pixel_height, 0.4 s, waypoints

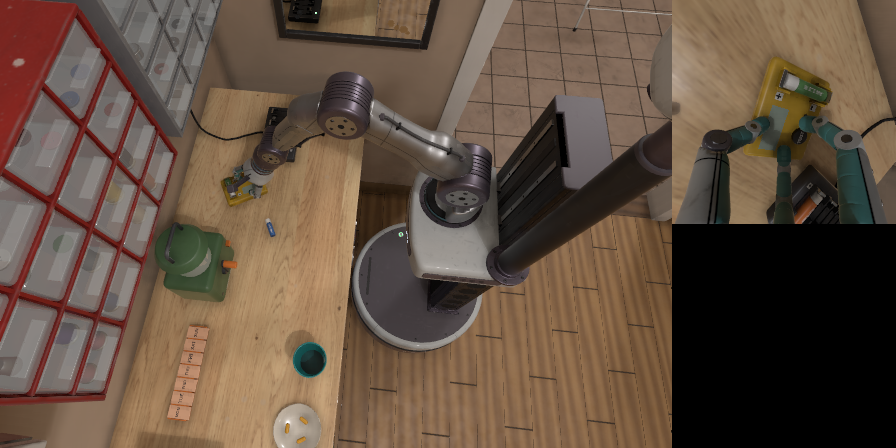R -230 959 501, -42 90 9, -23 -20 95, 34, tips 0 -23 123, 21 12 123, -20 12 123. Camera 996, 0 93 37, 100 0 0

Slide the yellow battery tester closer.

R259190033500496499509t500493502i500500500m494503502
